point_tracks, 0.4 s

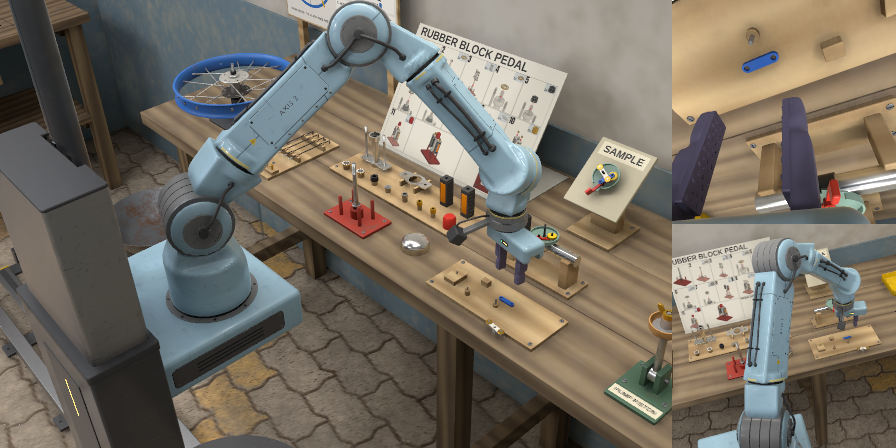R 294 70 1420, 6 82 57, -48 -48 74, 40. Camera 1768, -7 -82 -57
0: (506.4, 206.0, 1.352)
1: (512.9, 271.5, 1.398)
2: (491.6, 254.0, 1.442)

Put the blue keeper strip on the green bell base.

0: (501.4, 231.3, 1.378)
1: (511.0, 293.5, 1.427)
2: (485.4, 278.4, 1.466)
